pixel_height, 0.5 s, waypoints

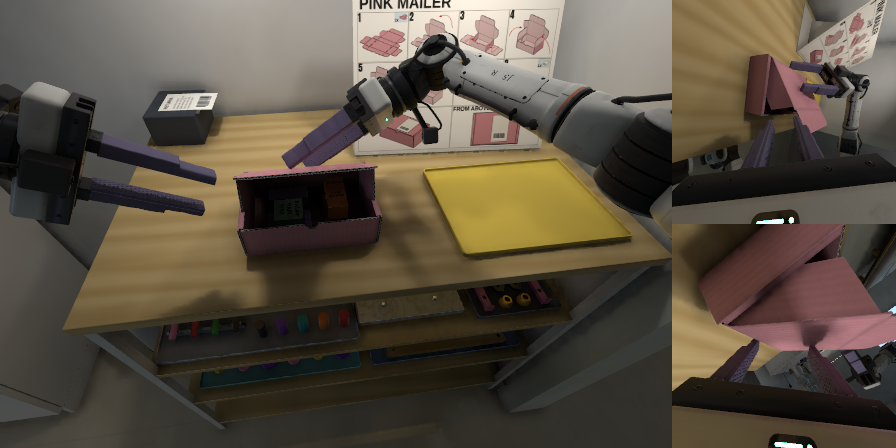R -57 330 439, -82 53 -22, -22 -65 -73, 90. L -174 273 301, 78 56 26, 47 -81 35, 36. Head -8 48. Camera 422, 0 74 67, 100 0 0

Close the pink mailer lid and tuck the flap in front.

R301160092500500500500 L200180164473504438500 E500500
